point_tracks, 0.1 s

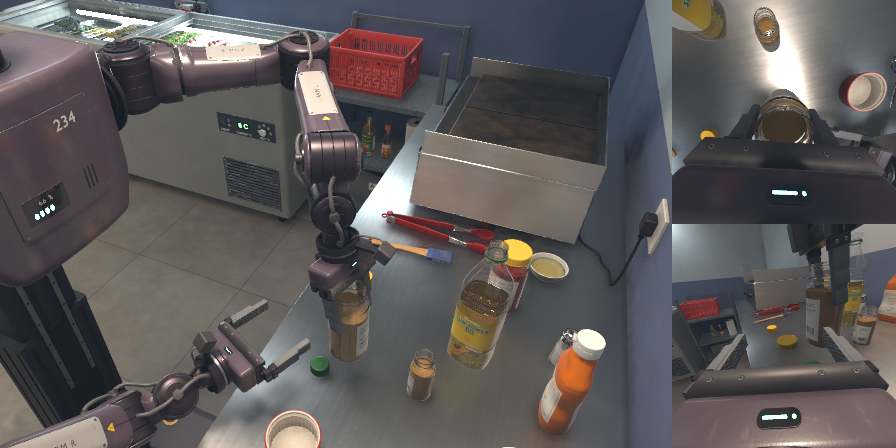R -96 180 880, 74 -42 53, 67 46 -58, 110. L 26 149 850, 16 85 50, -65 47 -60, 68. Camera 1693, 1 -79 -62
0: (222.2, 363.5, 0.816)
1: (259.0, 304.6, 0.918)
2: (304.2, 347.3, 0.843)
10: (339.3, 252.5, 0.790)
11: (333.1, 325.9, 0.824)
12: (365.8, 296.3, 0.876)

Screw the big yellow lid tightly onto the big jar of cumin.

0: (222.3, 363.4, 0.817)
1: (259.1, 304.6, 0.919)
2: (304.3, 347.3, 0.844)
10: (314.8, 241.6, 0.811)
11: (312.1, 312.0, 0.847)
12: (340.6, 286.4, 0.895)
